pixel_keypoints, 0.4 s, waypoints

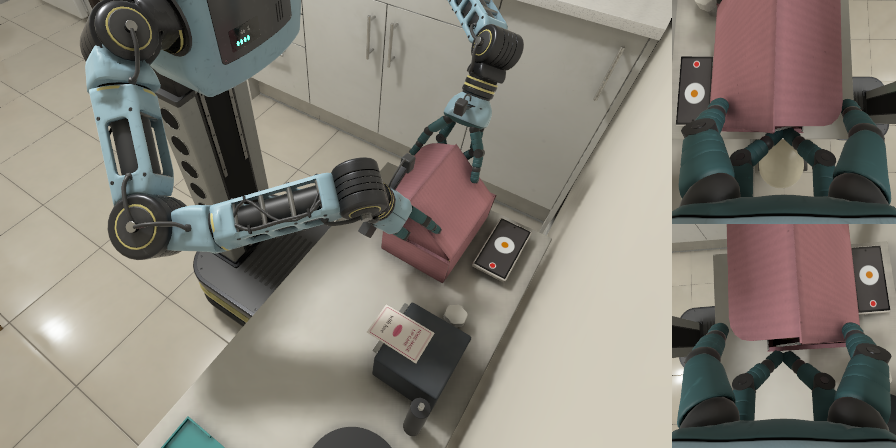R 111 -9 812, 36 17 92, 77 49 -40, 112, tips 19 -66 131, 19 68 130, -19 5 131, -19 -8 133. L 221 -124 895, -30 86 41, -81 -46 36, 112, tips 19 66 131, 19 -66 131, -19 -8 131, -19 5 131. Base. Camera 755, -2 -60 -80

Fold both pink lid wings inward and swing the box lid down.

R540469503529464502589516504t500500500i500497501m500497498r500504498 L638311501585380500641418503t500487500i500500499m500471500r500531500 B500500500
